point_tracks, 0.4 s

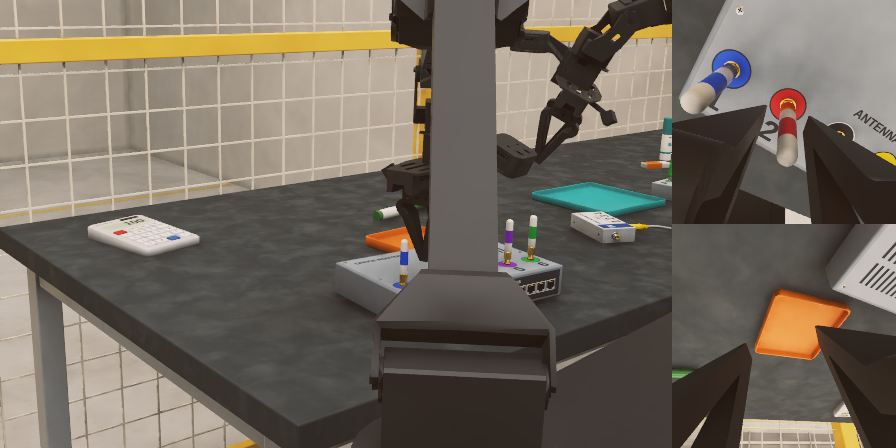R 278 -100 1216, -43 80 41, -31 29 -90, 36. L 111 30 1029, -2 97 24, 61 -17 77, 21. Camera 376, 2 -97 -26
0: (587.7, 73.0, 1.168)
1: (541.4, 145.6, 1.242)
2: (537.1, 154.3, 1.191)
10: (436.0, 145.4, 1.000)
11: (440.4, 245.2, 1.045)
12: (421.3, 252.3, 1.013)

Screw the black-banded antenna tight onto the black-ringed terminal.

0: (587.8, 73.0, 1.168)
1: (541.4, 145.6, 1.242)
2: (537.1, 154.3, 1.191)
10: (437.8, 109.3, 0.989)
11: (439.1, 209.5, 1.042)
12: (426.1, 219.1, 0.998)
